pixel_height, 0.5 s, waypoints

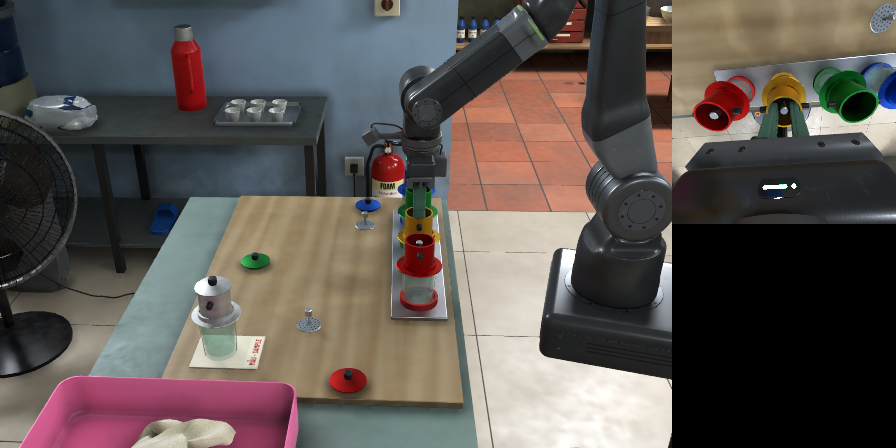R 134 606 1176, 0 100 0, 8 0 100, 17. Base. Camera 748, -1 47 88, 100 2 0

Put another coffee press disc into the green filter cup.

R396203178500500500519 B500500500
